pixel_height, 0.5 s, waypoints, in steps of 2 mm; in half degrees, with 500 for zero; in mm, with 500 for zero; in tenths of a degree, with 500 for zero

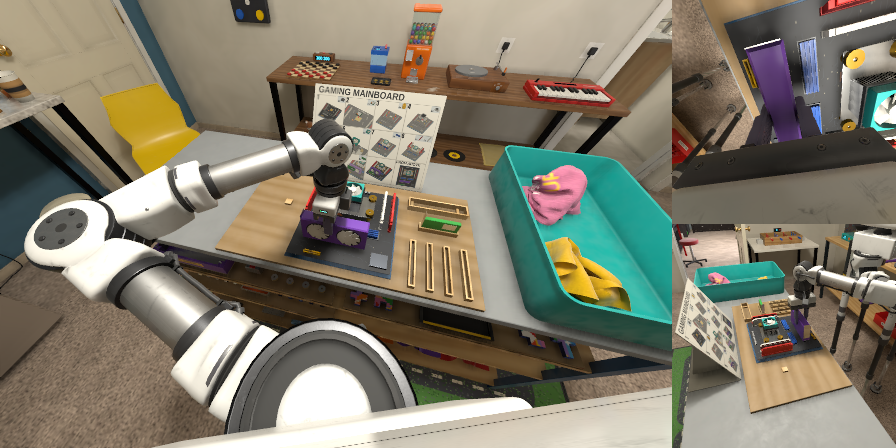R -14 439 358, -1 100 0, 24 0 97, 32. Base. Camera 1368, 0 77 63, 100 0 0

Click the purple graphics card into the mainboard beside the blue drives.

R330226458500500500468 B500500500
